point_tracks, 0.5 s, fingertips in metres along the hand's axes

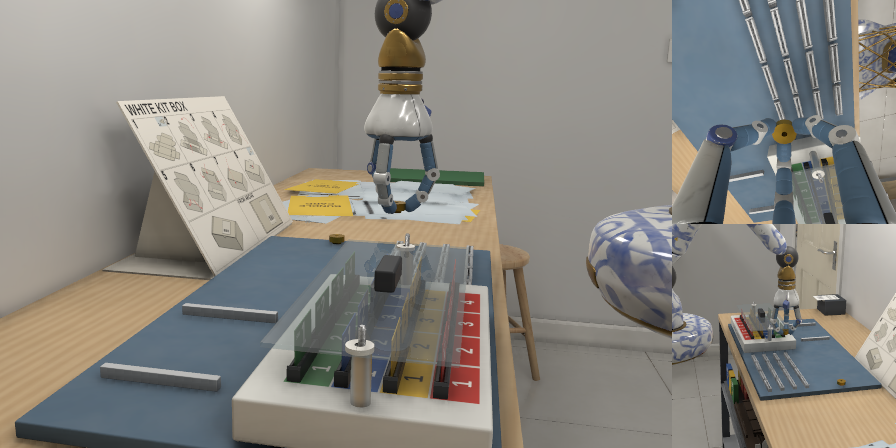R 83 -31 908, -2 97 23, 53 20 -83, 21, tips 0 -19 145, 17 10 146, -15 9 145. Base. Camera 298, 2 -98 -21
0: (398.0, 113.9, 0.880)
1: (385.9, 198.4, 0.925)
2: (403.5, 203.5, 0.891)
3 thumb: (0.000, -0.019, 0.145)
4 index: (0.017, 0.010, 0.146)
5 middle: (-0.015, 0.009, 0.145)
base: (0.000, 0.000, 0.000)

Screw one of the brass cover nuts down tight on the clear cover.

0: (410.7, 108.6, 0.771)
1: (397.0, 206.4, 0.805)
2: (416.0, 209.0, 0.792)
3 thumb: (0.000, -0.009, 0.141)
4 index: (0.005, 0.001, 0.139)
5 middle: (-0.004, 0.002, 0.139)
